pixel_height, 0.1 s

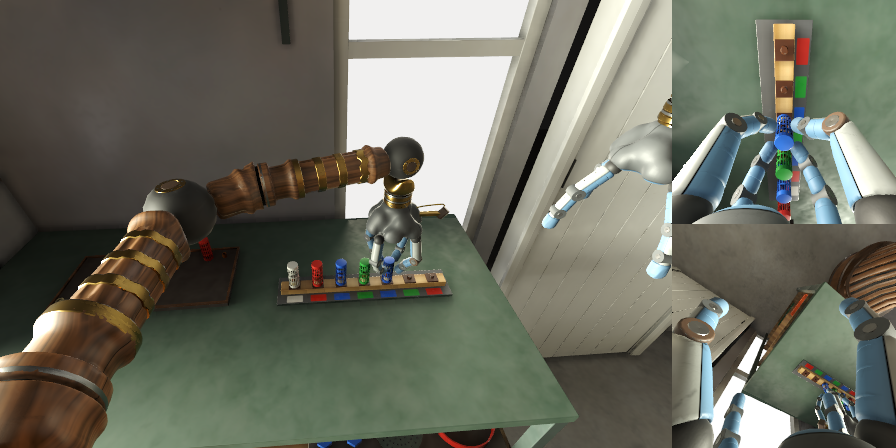R 495 350 456, 0 100 0, -99 0 10, 195, tips 0 -110 179, 109 0 179, 0 109 179, -109 0 179. L 132 568 587, 0 100 0, 76 0 -66, 35, tips 0 27 179, 27 0 178, 0 -27 179, -27 0 179. Base. Camera 662, 0 61 79, 100 0 0

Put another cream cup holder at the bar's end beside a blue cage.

R615223312r500500500 L388260097500500500499t500501500i500500500m500500500r500500500 B500500500
